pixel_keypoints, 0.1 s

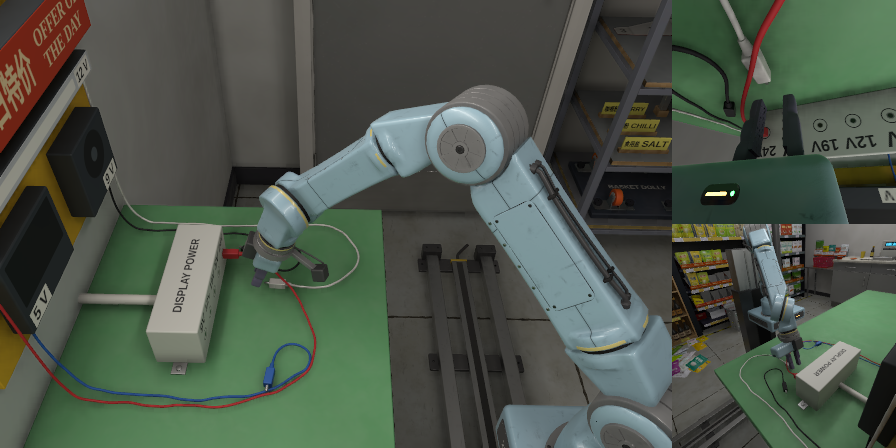R -138 95 1028, -36 65 67, -8 69 -72, 21. Camera 821, 1 -72 -70

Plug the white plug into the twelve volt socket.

R443522509426573509422599509
